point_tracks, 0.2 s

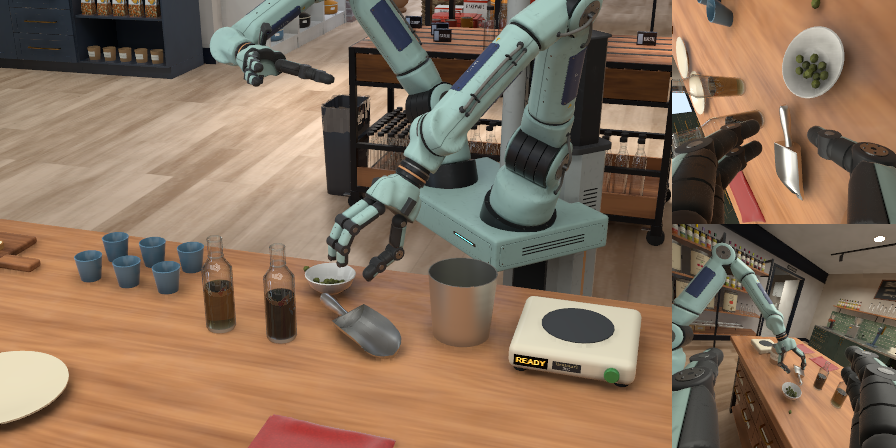R -97 -321 1965, 55 37 -75, -81 4 -58, 152, tips 0 -92 177, 15 90 178, -15 90 178. L 37 69 1673, -54 84 5, 68 39 62, 61, tips 0 42 177, 15 -41 179, -15 -41 178. Camera 804, -2 -92 -38
0: (263.0, 61.7, 2.055)
1: (322.9, 77.1, 2.015)
2: (255.9, 72.7, 1.915)
3: (0.000, -0.092, 0.177)
4: (0.015, 0.090, 0.178)
5: (-0.015, 0.090, 0.178)
10: (390.4, 205.7, 1.666)
11: (369.5, 268.4, 1.698)
12: (340.6, 252.5, 1.647)
13: (0.000, 0.042, 0.177)
14: (0.015, -0.041, 0.179)
15: (-0.015, -0.041, 0.178)

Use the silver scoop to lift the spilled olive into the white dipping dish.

10: (385.4, 216.8, 1.670)
11: (363.1, 278.3, 1.699)
12: (337.5, 264.6, 1.654)
13: (0.000, 0.037, 0.177)
14: (0.015, -0.035, 0.179)
15: (-0.015, -0.036, 0.178)
